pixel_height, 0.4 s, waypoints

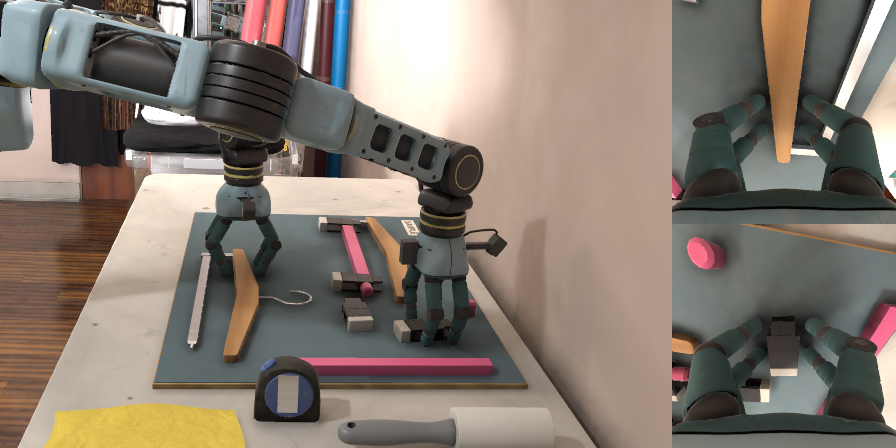R 154 466 1007, 0 100 0, 24 0 -97, 44, tips 19 -30 131, 19 30 131, -19 30 131, -19 -30 131. L -123 467 1202, 0 100 0, -98 0 -20, 38, tips 19 27 131, 19 -27 131, -19 -27 131, -19 27 131. Base. Camera 491, 2 31 95, 100 -5 0

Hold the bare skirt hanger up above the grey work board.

R431325024500500500491t500505500i500495500m500495500r500505500 L241263023500499500492t500495501i500504501m500504501r500494500 B500500500
